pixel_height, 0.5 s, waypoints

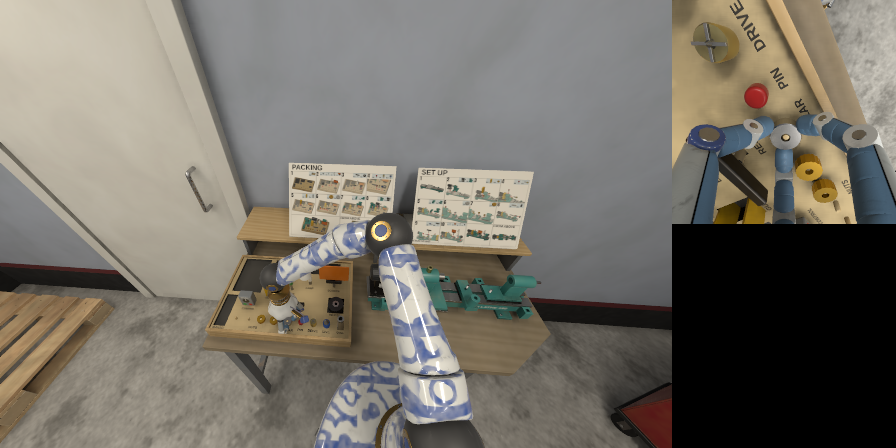R -165 756 348, 0 100 0, -90 0 -43, 26, tips 0 -19 146, 19 11 145, -19 11 146. Base. Head 4 42. Camera 813, 0 67 74, 100 0 0

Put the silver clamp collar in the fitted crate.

R287319056500500500509t500496500i503503500m496503500 B500500500
